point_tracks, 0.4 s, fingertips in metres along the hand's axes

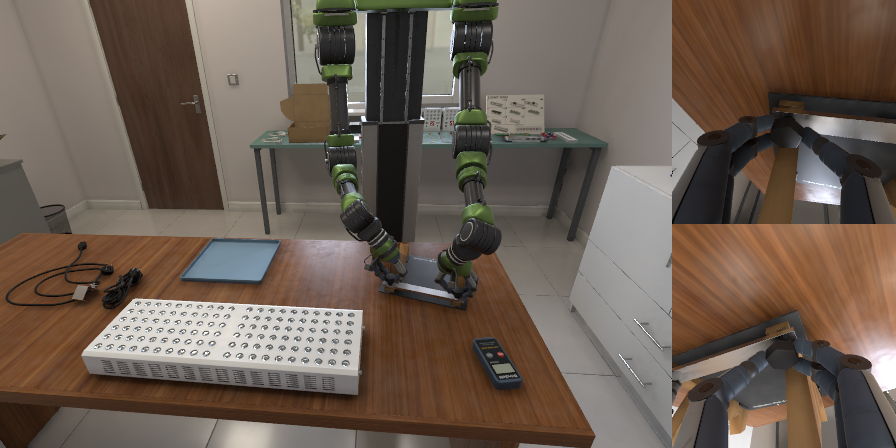R 166 160 1118, 23 73 64, -78 -26 57, 25, tips 0 -24 145, 12 19 146, -12 17 146. L 354 192 1048, 30 74 60, -87 -5 49, 26, tips 0 25 145, 12 -18 146, -12 -17 146. Base. Camera 704, -3 -89 -45
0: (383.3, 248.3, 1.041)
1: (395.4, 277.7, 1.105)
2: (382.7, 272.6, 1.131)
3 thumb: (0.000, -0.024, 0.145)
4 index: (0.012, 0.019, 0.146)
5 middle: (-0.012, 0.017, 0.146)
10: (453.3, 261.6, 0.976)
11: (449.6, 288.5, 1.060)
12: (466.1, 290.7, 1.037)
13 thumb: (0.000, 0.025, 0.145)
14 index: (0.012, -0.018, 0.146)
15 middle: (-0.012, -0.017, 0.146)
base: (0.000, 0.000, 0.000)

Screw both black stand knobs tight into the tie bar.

0: (385.5, 248.9, 1.035)
1: (396.9, 277.4, 1.105)
2: (380.5, 273.2, 1.127)
3 thumb: (0.000, -0.029, 0.145)
4 index: (0.012, 0.023, 0.146)
5 middle: (-0.012, 0.022, 0.147)
10: (454.8, 262.5, 0.971)
11: (447.8, 289.1, 1.058)
12: (467.2, 290.1, 1.037)
13 thumb: (0.000, 0.029, 0.145)
14 index: (0.012, -0.022, 0.146)
15 middle: (-0.012, -0.021, 0.147)
